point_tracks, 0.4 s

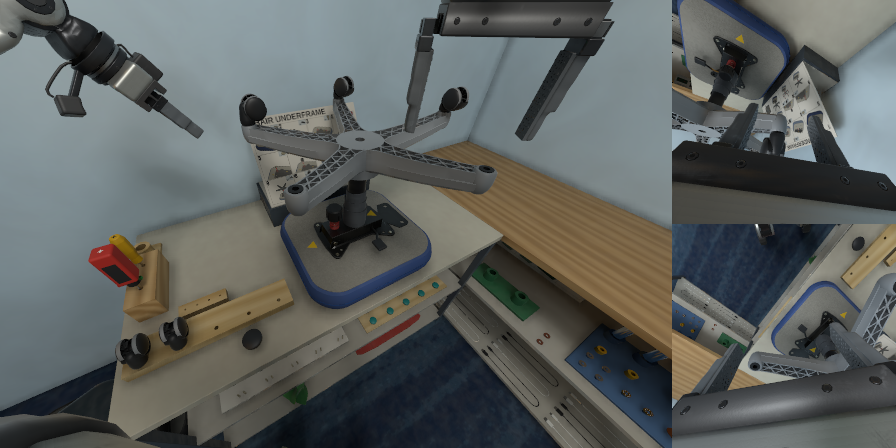R 145 -111 244, 0 72 69, -98 -12 12, 110. L -299 -198 449, 36 33 87, -74 -47 48, 63. Base. Head 10 44. Camera 614, 0 -72 -69
0: (535.7, -50.7, 0.162)
1: (532.8, 125.6, 0.236)
2: (406.5, 117.9, 0.253)
10: (112.8, 68.3, 0.344)
11: (177.7, 119.2, 0.469)
12: (195.0, 130.1, 0.429)
base: (0.000, 0.000, 0.000)
head: (0.175, 0.763)

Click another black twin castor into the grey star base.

0: (536.0, -51.2, 0.161)
1: (533.0, 125.4, 0.236)
2: (406.5, 117.9, 0.252)
10: (106.2, 146.4, 0.348)
11: (162.6, 176.6, 0.473)
12: (189.4, 187.1, 0.446)
head: (0.176, 0.763)
